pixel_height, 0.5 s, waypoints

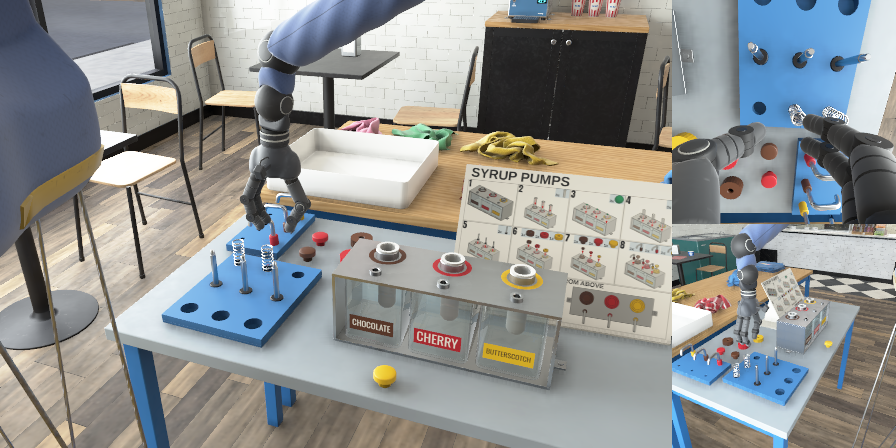R -141 581 1205, -5 100 1, -92 -5 38, 42, tips 0 -33 176, 15 31 178, -15 32 178. Base. Camera 727, -1 44 90, 100 2 0

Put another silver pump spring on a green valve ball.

R266233110501500500501t500499500i500501500m500500500 B500500500
